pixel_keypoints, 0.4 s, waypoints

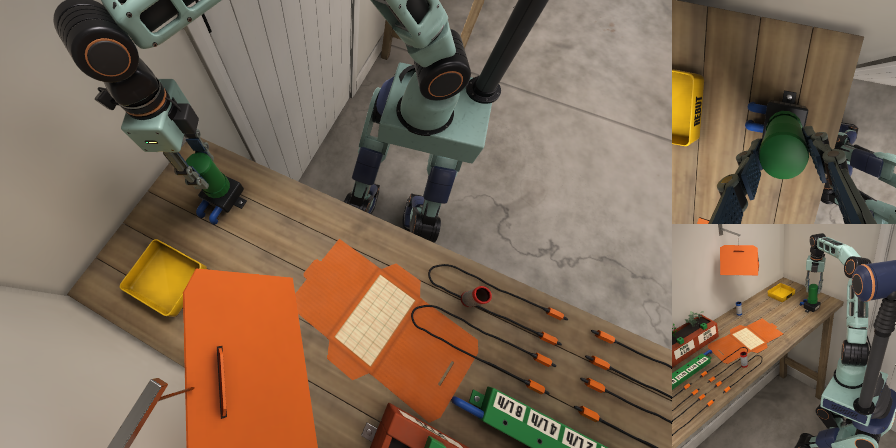R -270 -112 626, 2 36 93, 3 -93 36, 50. Base. Camera 668, -3 -34 -94

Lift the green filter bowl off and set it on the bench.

R303299316334397354355358349 B500500500
